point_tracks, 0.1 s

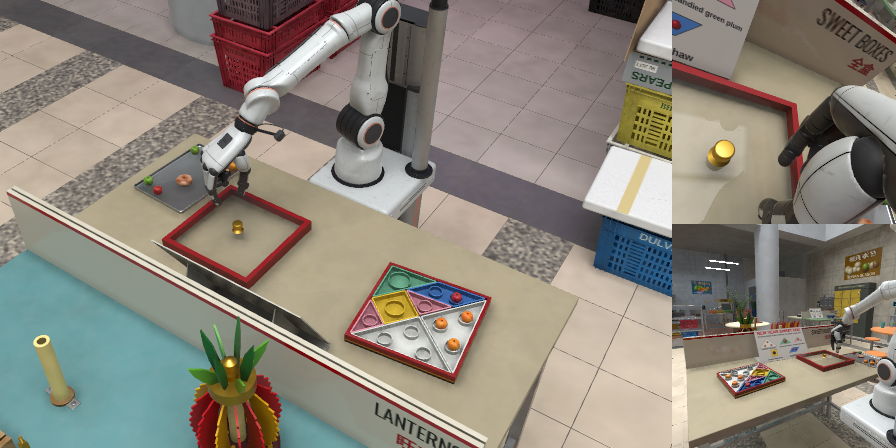R -293 -78 1985, 0 76 65, -83 36 -42, 26, tips 22 34 177, 22 100 178, 9 61 105, -14 57 93, -30 56 84. Base. Camera 1348, 2 -75 -66
0: (223.9, 158.9, 1.907)
1: (235.6, 191.8, 1.995)
2: (220.7, 197.5, 1.975)
3: (0.022, 0.034, 0.177)
4: (0.022, 0.100, 0.178)
5: (0.009, 0.061, 0.105)
6: (-0.014, 0.057, 0.093)
7: (-0.030, 0.056, 0.084)
base: (0.000, 0.000, 0.000)

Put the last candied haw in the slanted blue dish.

0: (204.8, 152.4, 1.928)
1: (217.0, 185.4, 2.015)
2: (201.2, 189.9, 1.999)
4: (0.021, 0.099, 0.178)
5: (0.009, 0.062, 0.106)
